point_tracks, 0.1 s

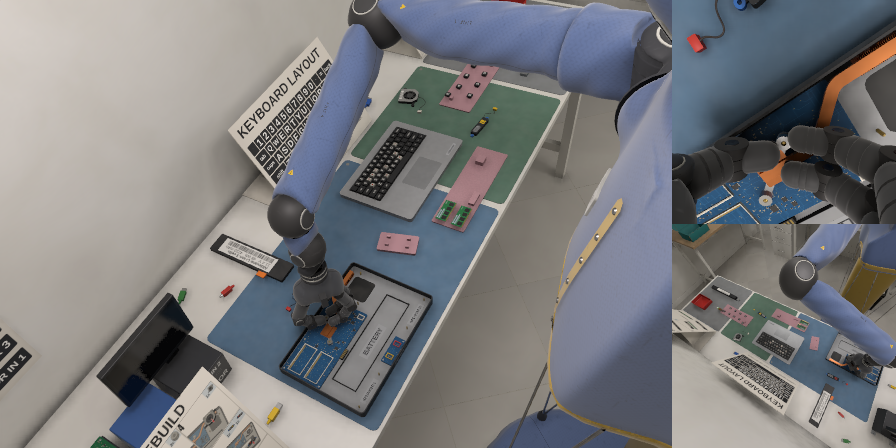R -19 223 1409, 14 66 74, 93 -34 12, 3, tips 0 -15 159, 15 12 160, -15 9 159. Base. Camera 1239, -14 -63 -77
0: (318.1, 289.2, 1.320)
1: (322.0, 320.9, 1.407)
2: (331.2, 317.4, 1.410)
3: (0.000, -0.015, 0.159)
4: (0.015, 0.012, 0.160)
5: (-0.015, 0.009, 0.159)
base: (0.000, 0.000, 0.000)

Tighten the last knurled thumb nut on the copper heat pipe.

0: (318.8, 289.2, 1.322)
1: (321.6, 319.4, 1.411)
2: (330.1, 319.4, 1.409)
3: (0.000, -0.012, 0.157)
4: (0.015, 0.009, 0.159)
